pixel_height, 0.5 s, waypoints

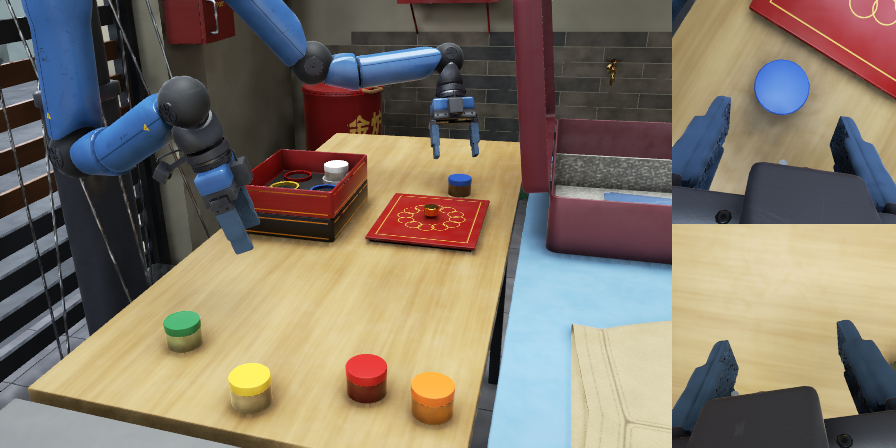R -158 407 937, 31 95 5, -1 5 -100, 78. L 259 437 1424, 2 85 -52, -100 0 -4, 78. Base. Camera 526, -1 39 92, 100 4 0

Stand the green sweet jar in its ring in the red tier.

R168288087496535509500 L455151089 B500500500
